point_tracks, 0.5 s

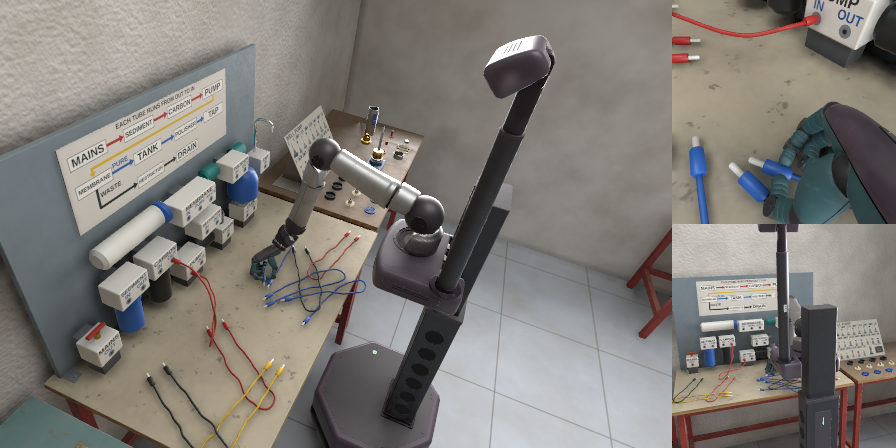R -267 206 1566, -6 99 15, -98 -3 -18, 4, tips 18 29 106, 19 52 108, 6 44 72, -10 41 65, -21 40 59. Base. Camera 1161, 14 -78 -62
0: (262.3, 247.6, 1.548)
1: (264.6, 280.1, 1.568)
2: (257.8, 280.0, 1.564)
3: (0.018, 0.029, 0.106)
4: (0.019, 0.052, 0.108)
5: (0.006, 0.044, 0.072)
6: (-0.010, 0.041, 0.065)
7: (-0.021, 0.040, 0.059)
base: (0.000, 0.000, 0.000)

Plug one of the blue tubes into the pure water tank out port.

0: (268.9, 233.0, 1.549)
1: (265.1, 265.6, 1.565)
2: (259.6, 264.4, 1.565)
3: (0.023, 0.064, 0.081)
4: (0.028, 0.023, 0.076)
5: (0.007, 0.044, 0.067)
6: (-0.010, 0.040, 0.059)
7: (-0.021, 0.041, 0.055)
